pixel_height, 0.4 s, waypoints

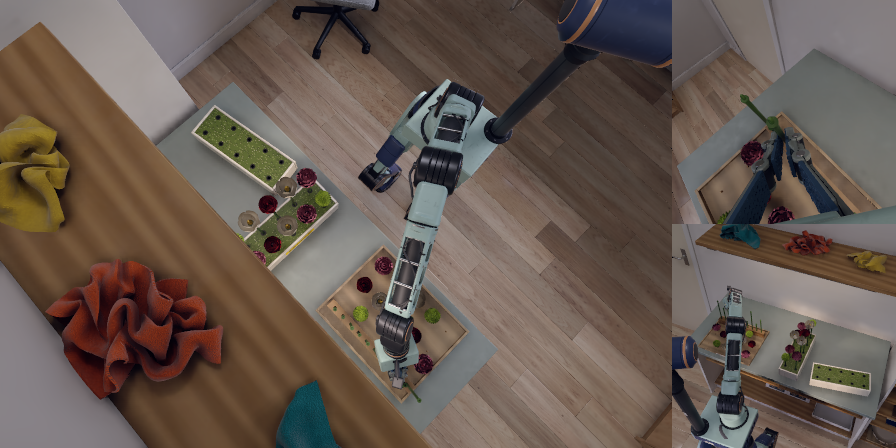R 170 1067 -232, 14 82 -56, -97 0 -23, 7. Base. Camera 1260, 0 98 18, 100 0 0

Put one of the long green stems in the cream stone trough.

R402364264500505500493 B500500500
